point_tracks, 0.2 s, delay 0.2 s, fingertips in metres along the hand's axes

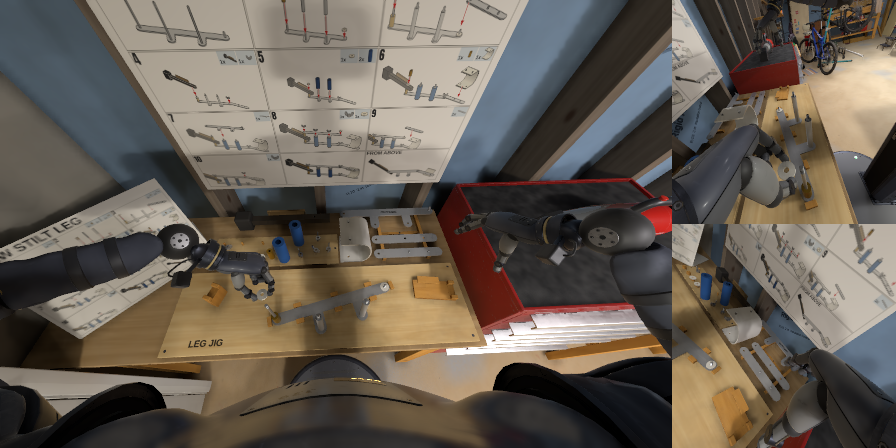R 344 58 543, -9 60 79, -46 -73 50, 96, tips 15 -12 123, 21 106 124, 4 106 125, -13 107 122, -28 104 102. L -186 175 562, 17 84 51, -94 30 -19, 12, tips 15 -28 124, 16 -65 125, 7 -45 63, -10 -43 56, -22 -42 51. Base. Camera 721, 0 -59 -80
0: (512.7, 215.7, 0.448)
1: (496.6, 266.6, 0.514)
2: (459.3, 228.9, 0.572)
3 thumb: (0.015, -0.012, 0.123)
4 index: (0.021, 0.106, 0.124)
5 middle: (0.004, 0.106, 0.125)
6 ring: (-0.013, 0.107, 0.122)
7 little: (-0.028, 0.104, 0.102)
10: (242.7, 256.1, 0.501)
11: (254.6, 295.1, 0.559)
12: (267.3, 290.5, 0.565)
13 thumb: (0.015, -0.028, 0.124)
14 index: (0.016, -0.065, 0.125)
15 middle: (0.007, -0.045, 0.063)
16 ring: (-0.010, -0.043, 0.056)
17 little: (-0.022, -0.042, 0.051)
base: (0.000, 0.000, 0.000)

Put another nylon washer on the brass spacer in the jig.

0: (512.6, 215.8, 0.448)
1: (496.6, 266.6, 0.514)
2: (459.3, 229.0, 0.573)
10: (245.3, 263.9, 0.491)
11: (259.1, 302.3, 0.549)
12: (267.2, 299.6, 0.552)
13 thumb: (0.016, -0.033, 0.123)
14 index: (0.016, -0.060, 0.124)
15 middle: (0.006, -0.045, 0.063)
17 little: (-0.021, -0.041, 0.052)
